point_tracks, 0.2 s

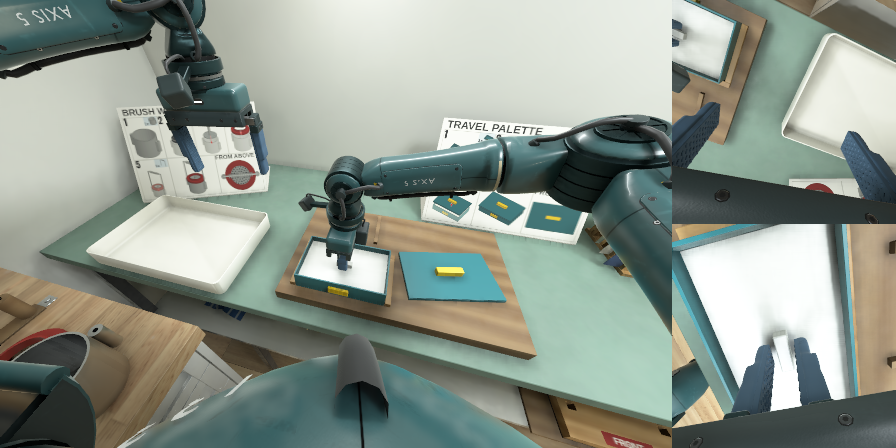R 19 81 503, 1 72 69, 25 -67 70, 20. L -186 -104 393, 0 73 68, -100 -5 6, 110. Base. Camera 480, 0 -73 -68
0: (344.3, 219.7, 0.420)
1: (341.3, 266.1, 0.489)
2: (345.3, 252.2, 0.517)
10: (200.7, 85.2, 0.311)
11: (193.2, 162.5, 0.397)
12: (265.1, 165.2, 0.389)
base: (0.000, 0.000, 0.000)

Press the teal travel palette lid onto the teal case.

0: (347.5, 210.3, 0.403)
1: (343.9, 259.8, 0.472)
2: (347.8, 245.6, 0.500)
10: (200.7, 85.1, 0.311)
11: (193.1, 162.5, 0.396)
12: (265.1, 165.2, 0.389)
